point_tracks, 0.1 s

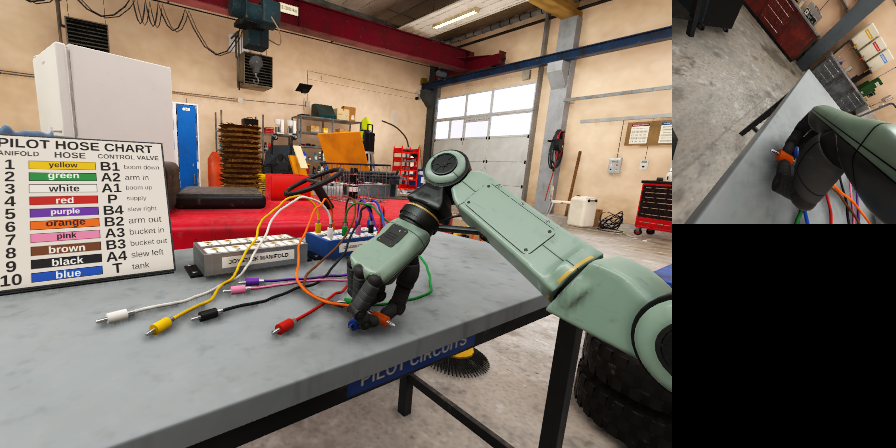R 63 157 529, -14 94 31, -81 7 -58, 1, tips 22 42 127, 24 69 130, 8 54 75, -14 52 67. Camera 1100, 4 -98 -18
0: (389.6, 253.0, 0.491)
1: (380.0, 320.8, 0.535)
2: (370.1, 324.1, 0.523)
3: (0.022, 0.042, 0.127)
4: (0.024, 0.069, 0.130)
5: (0.008, 0.054, 0.075)
6: (-0.014, 0.052, 0.067)

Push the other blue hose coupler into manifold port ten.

0: (379.6, 237.7, 0.481)
1: (372.0, 308.1, 0.525)
2: (361.4, 310.5, 0.515)
3: (0.025, 0.054, 0.123)
4: (0.027, 0.057, 0.123)
5: (0.008, 0.055, 0.074)
6: (-0.014, 0.053, 0.066)
